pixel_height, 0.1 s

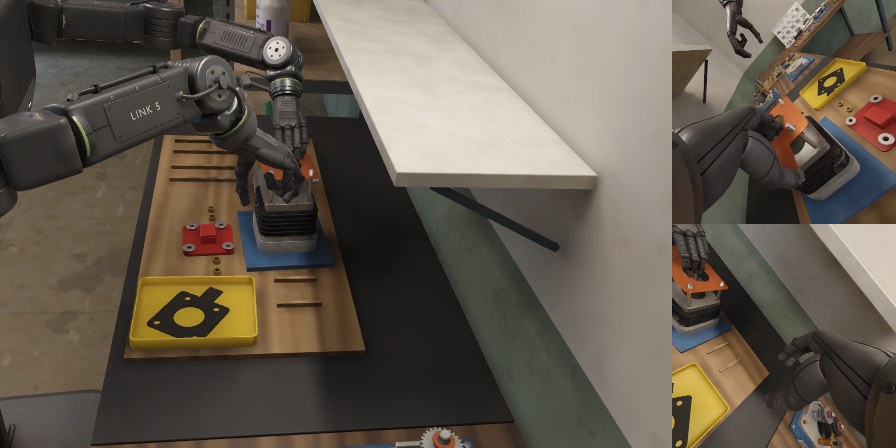R -55 467 788, 0 100 0, 91 0 41, 47, tips 13 10 104, 20 68 106, 6 69 105, -8 34 55, -18 33 50. L -51 576 1124, 6 98 -16, -16 17 97, 45, tips 13 -9 104, 18 -70 105, 4 -64 105, -10 -74 102, -24 -64 92. Base. Camera 751, 5 54 84, 100 -10 0

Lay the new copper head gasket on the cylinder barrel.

R265195284500500500501t500499500i500501500r500500500l500500499 L280159168500500500485t500483498i501512499m500503499r498505500l500500500 B500500500
